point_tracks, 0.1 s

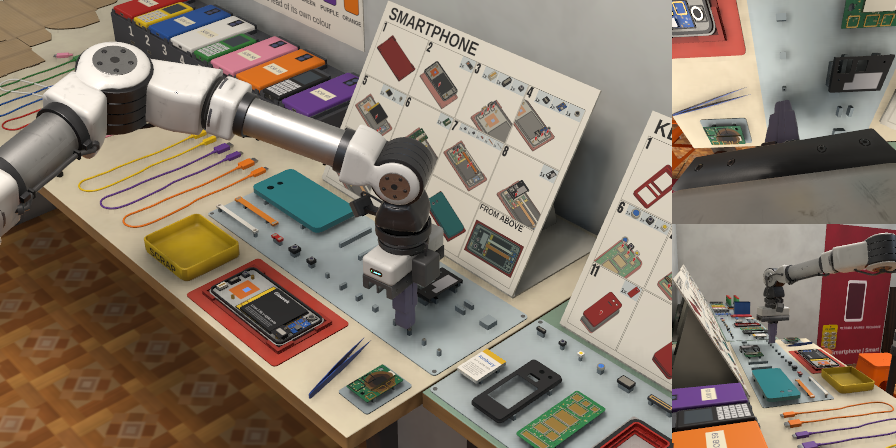R 91 122 1464, 5 82 56, 64 -46 62, 2. Camera 949, -5 -83 -56
0: (402.6, 241.4, 1.396)
1: (399.3, 320.5, 1.458)
2: (409.3, 311.9, 1.471)

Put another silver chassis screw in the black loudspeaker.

0: (403.1, 241.3, 1.397)
1: (397.2, 322.6, 1.455)
2: (412.3, 309.6, 1.475)
